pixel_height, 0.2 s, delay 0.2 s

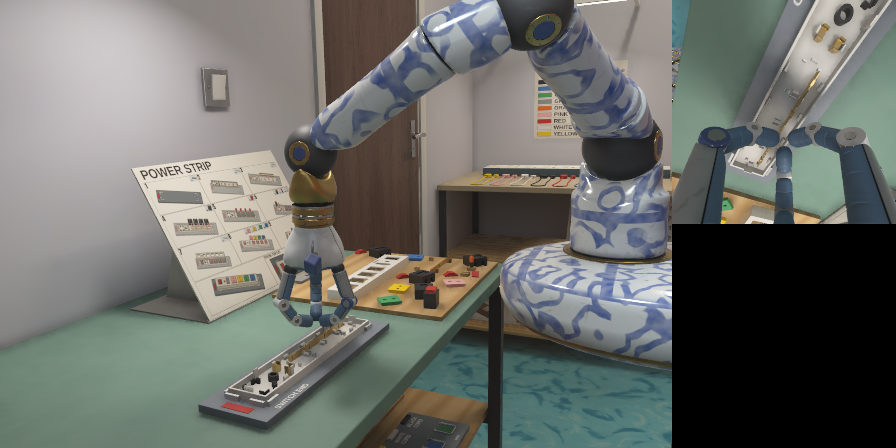R -42 303 825, -2 100 2, -87 -3 48, 12, tips 0 -14 133, 12 7 133, -12 7 132. Base. Camera 348, -1 19 98, 100 4 0

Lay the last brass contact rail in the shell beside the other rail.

R315317054498500497501t500500500i500500500m500500500 B500500500
